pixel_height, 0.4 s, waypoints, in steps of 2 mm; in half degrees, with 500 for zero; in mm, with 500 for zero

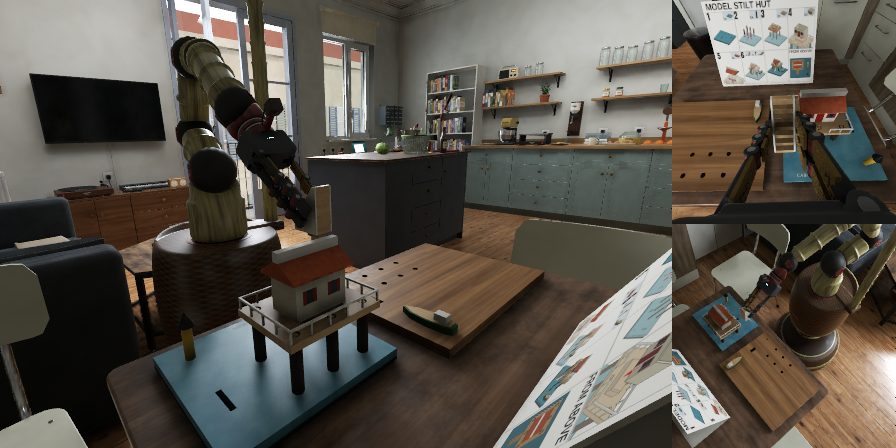R -46 111 549, 54 62 -57, -73 0 -69, 33. Camera 1062, -1 25 97, 100 3 0

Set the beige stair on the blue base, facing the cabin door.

R268245447500501501493
